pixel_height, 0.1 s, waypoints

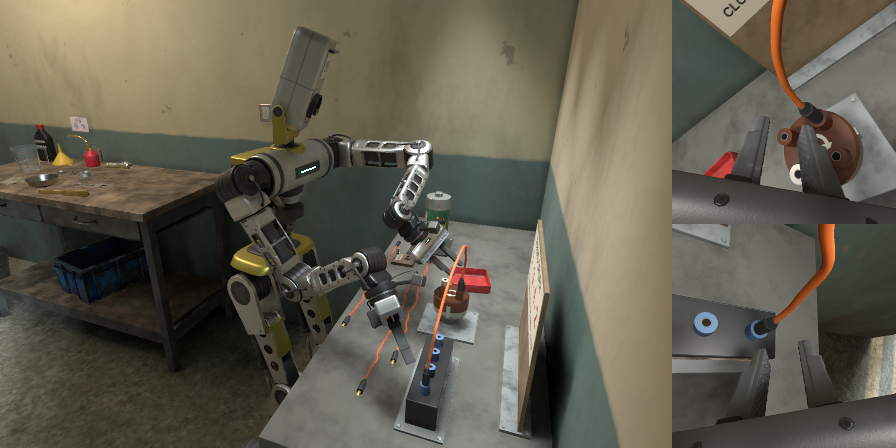R 139 570 694, 35 72 -59, -12 -59 -79, 27. L 309 536 1012, 74 65 -18, -66 62 -42, 27. Base. Camera 717, 0 37 93, 100 1 0

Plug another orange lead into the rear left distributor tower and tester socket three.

R402353147489494515500 L453265182519501495500 B500500500
